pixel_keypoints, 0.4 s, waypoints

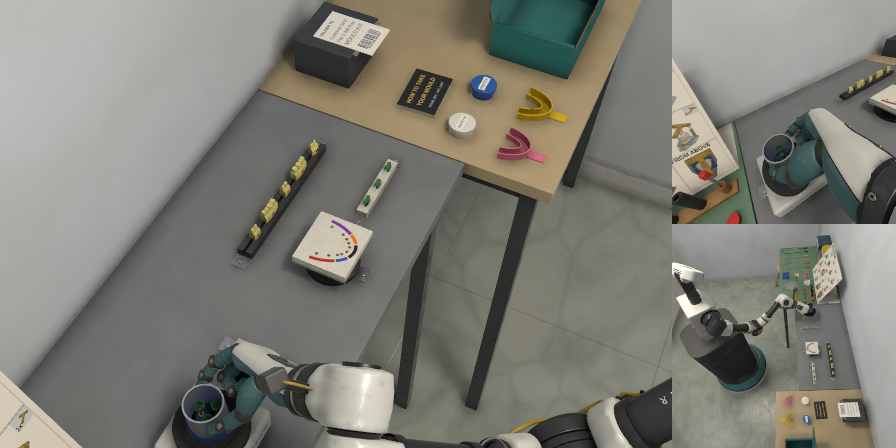R -156 222 1073, -70 60 38, -32 -75 58, 29, tips 15 17 124, 14 77 125, 7 45 63, -11 42 56, -22 41 51. Base. Camera 1087, 0 -61 -79

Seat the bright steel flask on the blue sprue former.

R443691505378786506372752497t501527493i504473493m500500500r500500500l500501500 B500500500
